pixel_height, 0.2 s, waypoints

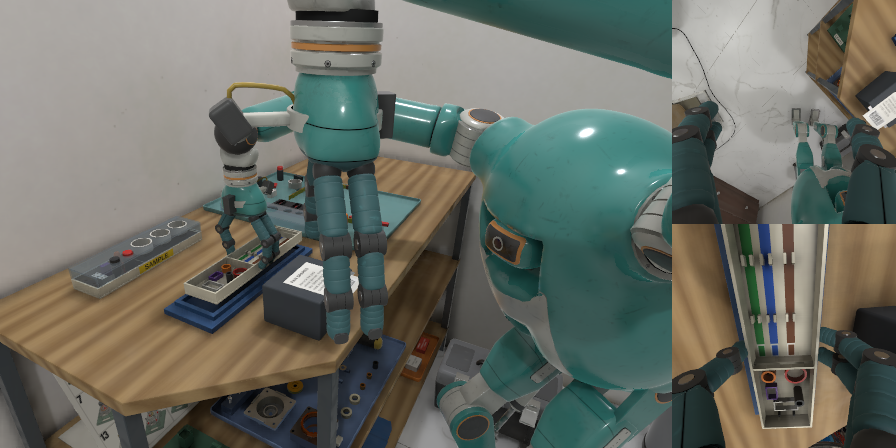R -157 405 721, 4 100 -2, 89 -4 -46, 66, tips 0 -44 145, 12 40 146, -12 40 146. L 1 174 300, 0 100 0, -23 0 97, 126, tips 0 75 145, 12 -74 147, -12 -74 147. Base. Camera 462, 1 42 91, 100 -3 0

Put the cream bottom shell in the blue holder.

R248254055500500500485t500523495i500481497m500481497 L330261288 B500500500
